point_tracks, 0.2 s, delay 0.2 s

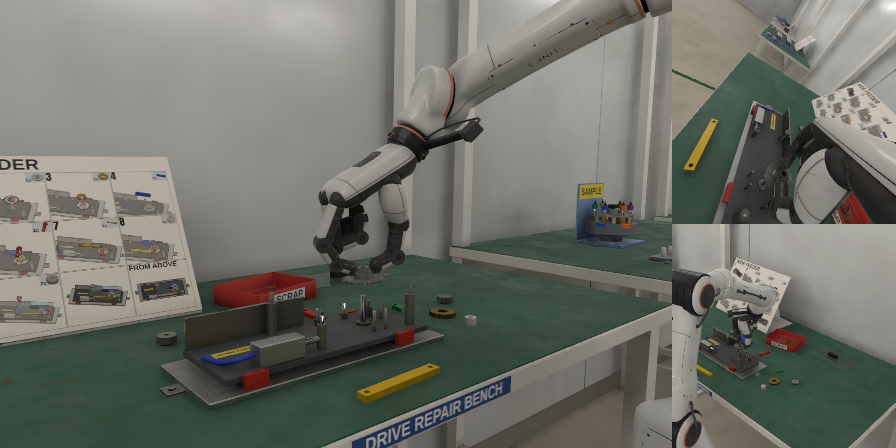R 36 73 782, 0 99 12, -95 3 -32, 9, tips 24 44 155, 26 85 158, 9 64 91, -14 60 81, -31 58 74. Camera 259, 0 -99 -12
0: (360.9, 190.3, 0.768)
1: (369.4, 272.6, 0.787)
2: (350.7, 273.8, 0.778)
3: (0.024, 0.044, 0.155)
4: (0.026, 0.085, 0.158)
5: (0.009, 0.064, 0.091)
6: (-0.014, 0.060, 0.081)
7: (-0.031, 0.058, 0.074)

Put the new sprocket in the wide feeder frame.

0: (361.0, 197.1, 0.766)
1: (366.4, 279.9, 0.782)
2: (353.4, 280.8, 0.776)
3: (0.027, 0.062, 0.147)
4: (0.028, 0.068, 0.149)
5: (0.009, 0.064, 0.090)
6: (-0.014, 0.061, 0.080)
7: (-0.030, 0.059, 0.073)
